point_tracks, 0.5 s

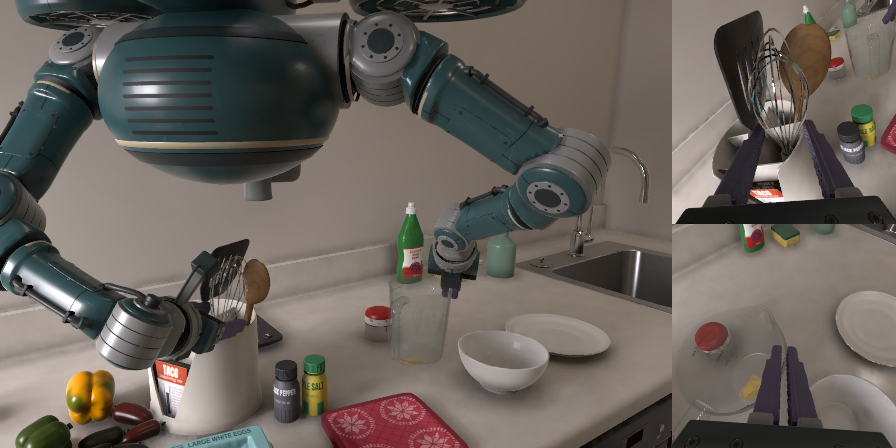R 216 127 956, 15 54 83, 96 13 -25, 6. L -166 135 734, 16 11 98, 90 39 -19, 47. Camera 470, 0 -98 -22
0: (452.3, 260.4, 0.856)
1: (442.4, 289.5, 0.959)
2: (456.3, 291.7, 0.953)
10: (183.0, 323.3, 0.616)
11: (240.6, 326.1, 0.727)
12: (200.9, 306.3, 0.740)

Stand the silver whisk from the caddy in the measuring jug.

0: (452.3, 260.4, 0.857)
1: (443.9, 289.7, 0.959)
2: (454.7, 291.4, 0.954)
10: (185.3, 323.1, 0.622)
11: (230.3, 320.1, 0.737)
12: (214.4, 312.2, 0.742)
